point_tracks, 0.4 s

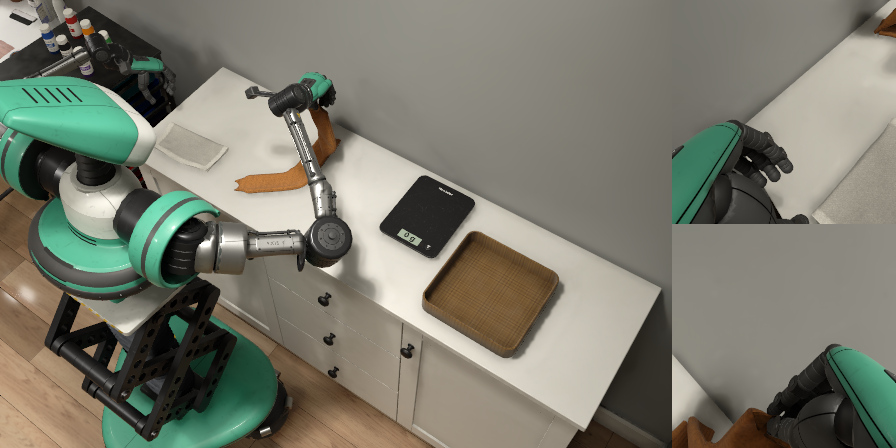R -49 -303 1798, 22 34 91, 29 -92 27, 0, tips 15 39 125, 21 51 126, 4 50 125, -12 47 122, -28 49 110. L -480 -356 1983, 14 69 71, -79 51 -34, 40, tips 15 -19 124, 21 -74 125, 4 -74 125, -13 -75 122, -28 -77 109. Base. Camera 2328, -5 -58 -82
0: (302.5, 76.2, 1.689)
1: (314.0, 105.2, 1.795)
2: (316.4, 98.2, 1.801)
3: (0.015, 0.039, 0.125)
4: (0.021, 0.051, 0.126)
5: (0.004, 0.050, 0.125)
6: (-0.012, 0.047, 0.122)
7: (-0.028, 0.049, 0.110)
10: (146.1, 56.5, 1.898)
11: (150.9, 98.7, 1.973)
12: (170.0, 88.7, 1.993)
13: (0.015, -0.019, 0.124)
14: (0.021, -0.074, 0.125)
15: (0.004, -0.074, 0.125)
16: (-0.013, -0.075, 0.122)
17: (-0.028, -0.077, 0.109)
base: (0.000, 0.000, 0.000)

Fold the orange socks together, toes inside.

0: (282.9, 103.0, 1.713)
1: (295.8, 130.1, 1.819)
2: (300.0, 123.6, 1.823)
3: (0.016, 0.055, 0.120)
4: (0.020, 0.042, 0.123)
5: (0.004, 0.046, 0.124)
10: (146.1, 56.4, 1.898)
11: (150.9, 98.6, 1.973)
12: (170.0, 88.6, 1.993)
14: (0.021, -0.075, 0.126)
16: (-0.013, -0.074, 0.121)
17: (-0.027, -0.077, 0.109)
